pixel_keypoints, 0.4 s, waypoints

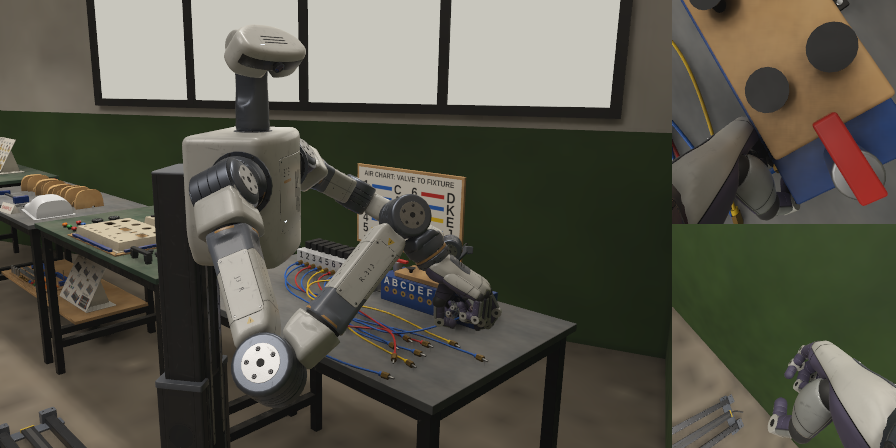R 216 181 1047, 0 98 22, 98 5 -19, 16, tips 17 25 106, 17 69 108, 6 44 74, -10 41 66, -22 40 60. L 393 282 1865, 54 82 -22, 54 -53 -66, 17, tips 16 -24 106, 17 -69 107, 6 -44 69, -10 -42 59, -22 -40 54. Base. Camera 728, 0 -97 -22

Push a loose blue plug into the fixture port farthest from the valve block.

R630556500614656501638659500t500499500i500501500m500500499r500500499l500500500 L603584500629631501623636498t500500500i500500500m500500505r500501503l501501505 B500500500
